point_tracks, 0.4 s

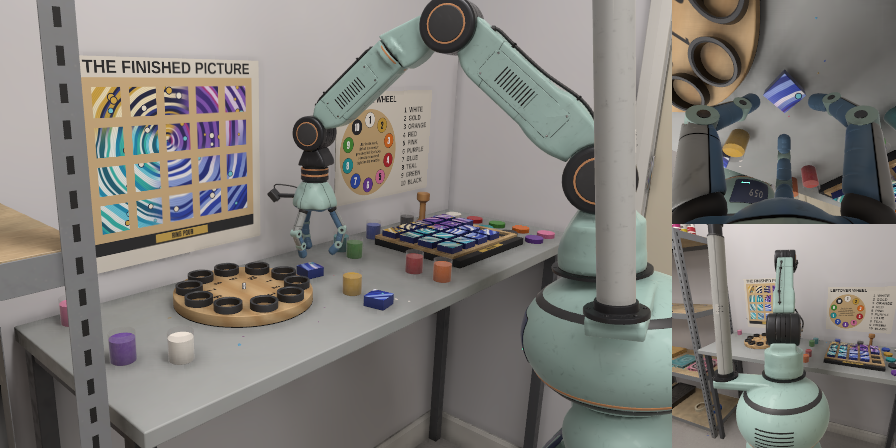R -47 52 1315, -1 97 25, 60 -19 78, 62, tips 0 -39 146, 34 20 146, -33 19 146. Base. Camera 1297, 2 -97 -25
0: (313.7, 193.0, 1.286)
1: (301.7, 250.8, 1.283)
2: (325.0, 242.6, 1.347)
3: (0.000, -0.039, 0.146)
4: (0.034, 0.020, 0.146)
5: (-0.033, 0.019, 0.146)
base: (0.000, 0.000, 0.000)

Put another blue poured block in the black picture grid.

0: (311.2, 205.0, 1.295)
1: (299.1, 262.4, 1.292)
2: (322.4, 253.7, 1.356)
3: (0.000, -0.038, 0.146)
4: (0.034, 0.020, 0.147)
